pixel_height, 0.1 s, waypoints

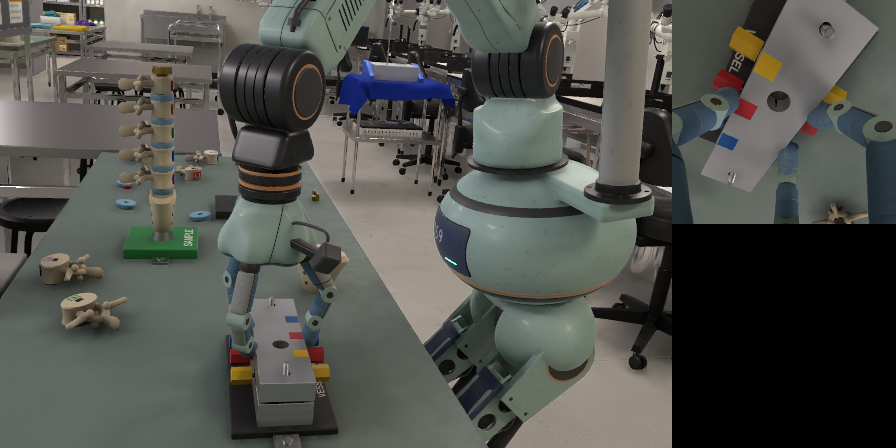R -49 320 604, 1 100 1, -98 1 -19, 49, tips 0 -46 147, 21 16 144, -21 16 144. Base. Camera 378, 2 31 95, 100 -8 0

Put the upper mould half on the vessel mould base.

R263334057499500499484t500530491i503482497m498483497 B500500500
